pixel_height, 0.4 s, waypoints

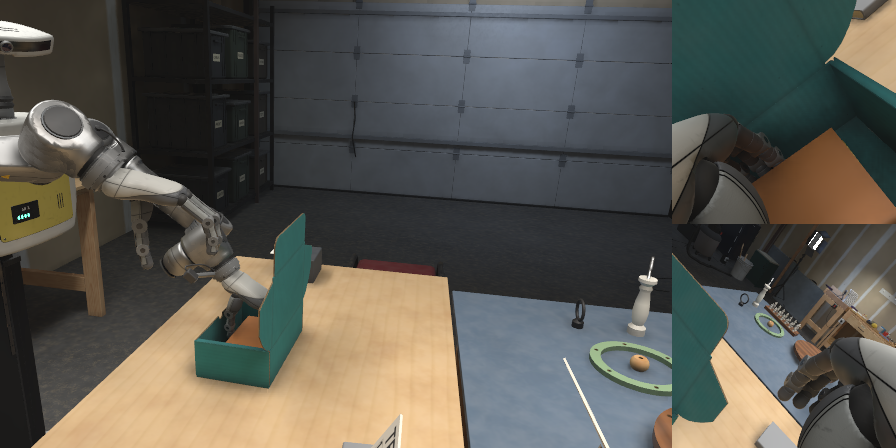R -232 271 728, 21 98 4, 96 -22 19, 82, tips 11 2 135, 25 99 135, 7 102 135, -12 101 131. L -162 561 981, 0 100 0, -98 0 20, 90, tips 10 1 134, 25 -104 136, 7 -105 136, -11 -105 131. Base. Camera 601, 1 29 96, 100 -4 0

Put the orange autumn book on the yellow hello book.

R194309250497488506490t501505498i500496500m500492500r500494500 L251328059500500500511t499509498i500493499m500492500r500491500 B501499500
